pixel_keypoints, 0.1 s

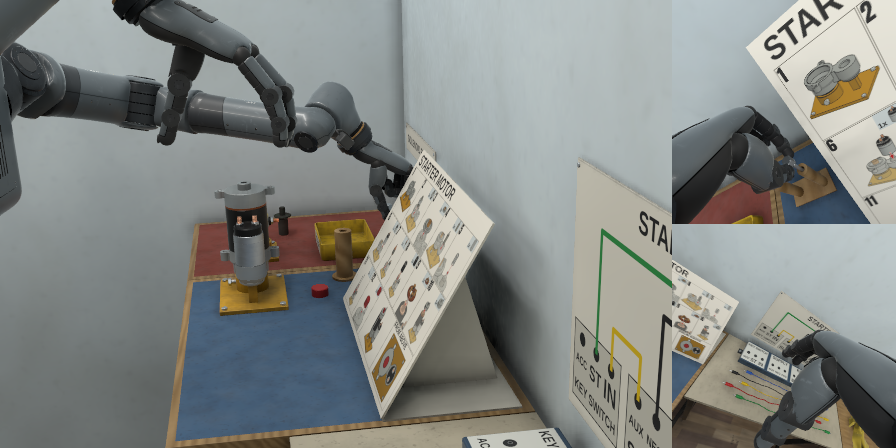R -111 -93 883, 5 95 31, 100 -2 -7, 96, tips 17 -13 122, 29 106 123, 6 107 125, -18 107 121. L 102 -22 1585, 4 95 30, -97 11 -21, 0, tips 14 -36 123, 24 -58 124, 6 -44 67, -13 -40 59. Base. Camera 1461, -5 -95 -31

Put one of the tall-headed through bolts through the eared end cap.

R379176500 L554360495550460495561458495t505484494i499515494m500500497r500500499 B500500500
